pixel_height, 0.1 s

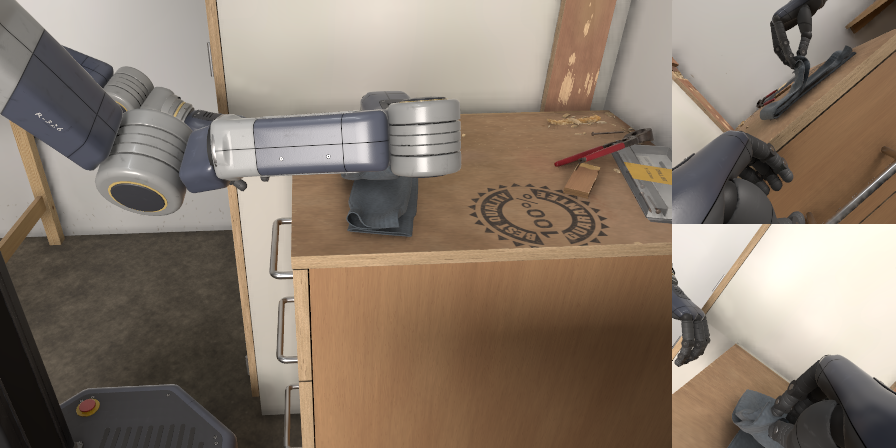R 47 317 693, -5 84 55, -7 -55 83, 0, tips 15 38 124, 22 52 126, 3 49 126, -13 47 122, -28 49 109. L -139 421 827, 47 88 -7, -87 48 12, 30, tips 15 -24 124, 21 -70 125, 4 -69 125, -13 -70 122, -27 -72 109. Base. Camera 561, 0 53 85, 100 0 0

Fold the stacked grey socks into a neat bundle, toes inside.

R377169227504505499500t505539478i497478489m503488493 L251177140500500500501t500500500i500500500m500500500l500500500 B500500500
